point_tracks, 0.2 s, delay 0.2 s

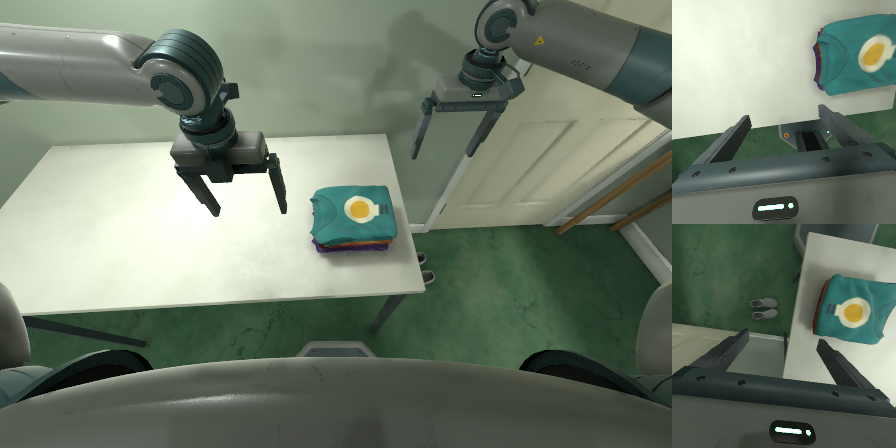R 255 -174 595, -1 54 84, -100 5 -4, 126. L -176 -33 505, 0 54 84, 100 -4 3, 126. Base. Head 0 57. Camera 637, 0 -54 -84
0: (463.7, 103.0, 0.494)
1: (471.3, 149.3, 0.598)
2: (411.3, 151.5, 0.592)
10: (227.0, 162.7, 0.404)
11: (284.5, 205.2, 0.508)
12: (212.2, 208.0, 0.503)
base: (0.000, 0.000, 0.000)
head: (0.000, 1.001)

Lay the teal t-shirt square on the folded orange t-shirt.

done
